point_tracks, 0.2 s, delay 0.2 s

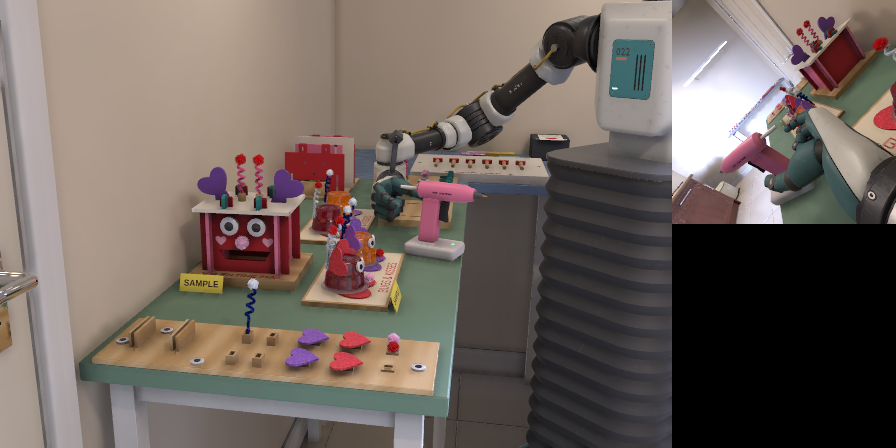R 152 -44 1433, 58 32 -75, -81 12 -57, 52, tips 15 1 124, 16 93 126, 6 43 74, -10 40 66, -21 40 59. Base. Camera 434, 0 -96 -27
0: (374.0, 183.8, 1.523)
1: (424.7, 199.0, 1.454)
2: (397.6, 202.9, 1.413)
3: (0.015, 0.001, 0.124)
4: (0.016, 0.093, 0.126)
5: (0.006, 0.043, 0.074)
6: (-0.010, 0.040, 0.066)
7: (-0.021, 0.040, 0.059)
base: (0.000, 0.000, 0.000)

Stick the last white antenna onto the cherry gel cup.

0: (377.0, 187.6, 1.517)
1: (428.8, 200.4, 1.447)
2: (401.9, 204.5, 1.406)
6: (-0.010, 0.041, 0.065)
